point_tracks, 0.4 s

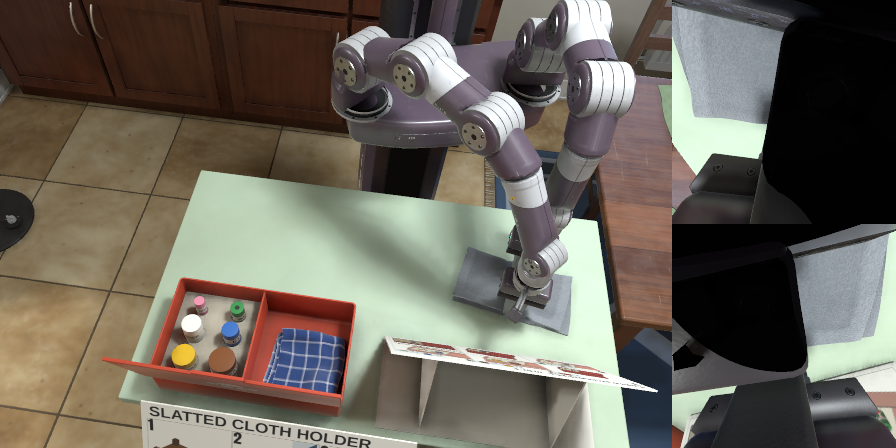R 381 182 1274, -2 54 84, 95 28 -16, 10. L 418 95 1339, -2 54 84, -95 -27 16, 9. Base. Camera 1155, 3 -58 -81
0: (527.3, 281.4, 1.174)
1: (504.3, 304.9, 1.277)
2: (518.3, 309.1, 1.272)
10: (534.7, 237.5, 1.238)
11: (512.5, 263.0, 1.342)
12: (525.2, 266.6, 1.337)
base: (0.000, 0.000, 0.000)

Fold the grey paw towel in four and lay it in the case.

0: (532.8, 270.8, 1.151)
1: (509.8, 297.7, 1.251)
2: (521.8, 301.3, 1.247)
10: (538.0, 229.3, 1.226)
11: (516.1, 258.0, 1.326)
12: (527.0, 261.0, 1.322)
